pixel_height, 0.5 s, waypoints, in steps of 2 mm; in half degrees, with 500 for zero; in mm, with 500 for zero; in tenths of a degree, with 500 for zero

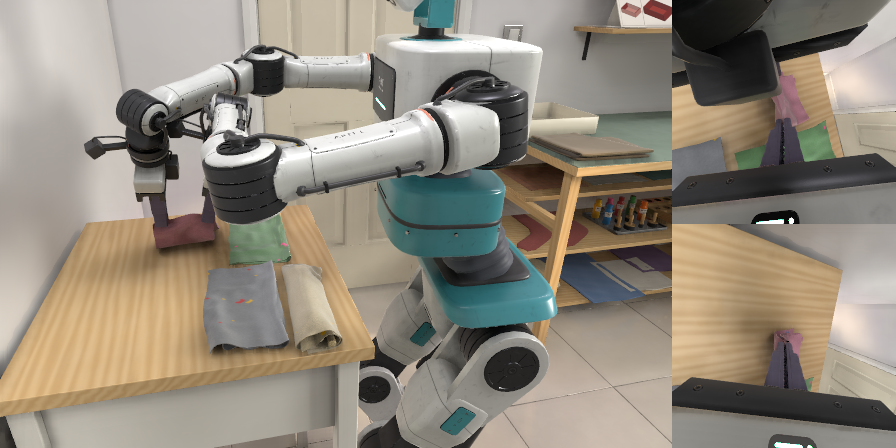R -347 397 898, -14 90 41, -17 -43 89, 3. L -257 396 918, -31 87 37, -10 -42 90, 3. Base. Camera 1270, 0 41 91, 100 0 0

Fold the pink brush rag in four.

R161239420501499502497 L209235420502501502497 B500500500
